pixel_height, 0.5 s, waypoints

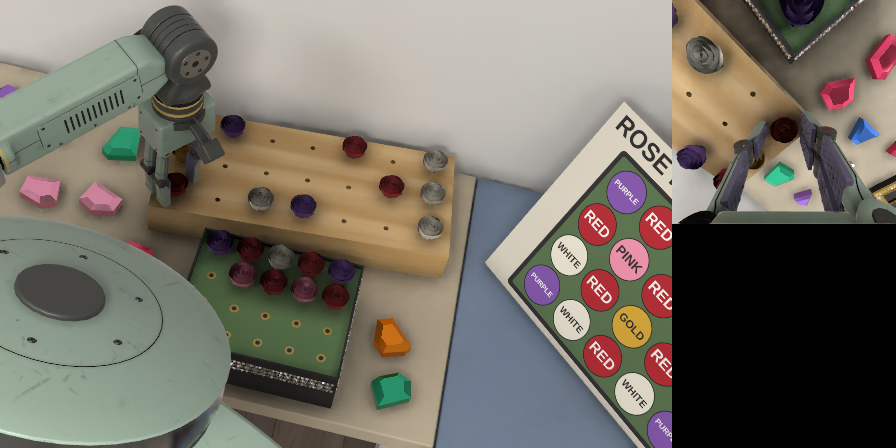R -58 1175 940, 0 100 0, -78 0 -63, 42. Base. Camera 1261, 11 79 60, 99 -13 0

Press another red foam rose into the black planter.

R175180080500501500481 B500500500
